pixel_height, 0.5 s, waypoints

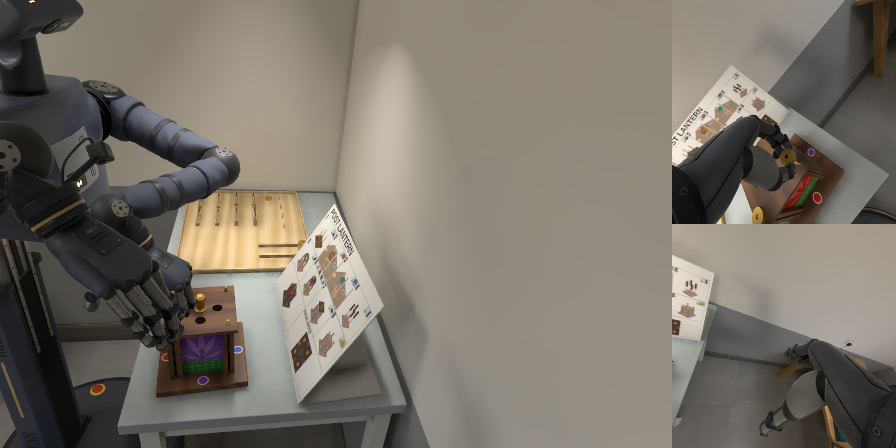R -211 400 417, 0 100 0, 96 0 -27, 96, tips 15 -12 123, 21 106 124, 4 106 125, -13 107 122, -28 104 102. L -259 617 659, 0 100 0, -99 0 16, 18, tips 15 -31 124, 24 -65 125, 7 -64 125, -10 -43 56, -22 -41 51. Base. Camera 817, 6 50 86, 99 -11 0

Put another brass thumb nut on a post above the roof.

R132314417t500500500 L169318180500500500484t501489497i499507498m500504499r499500500l500500500 B500500500
